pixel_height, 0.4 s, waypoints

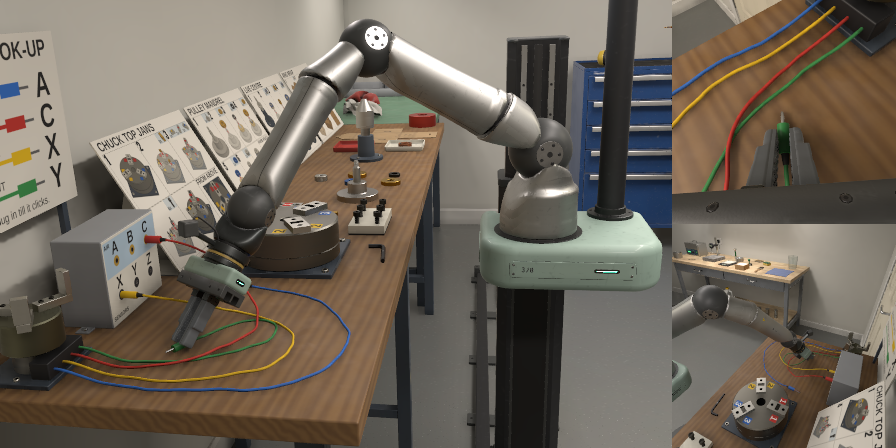R -255 467 981, -46 74 -49, -73 0 69, 10. Camera 484, -2 29 96, 100 5 0

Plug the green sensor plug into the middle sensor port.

R182326035500501500490
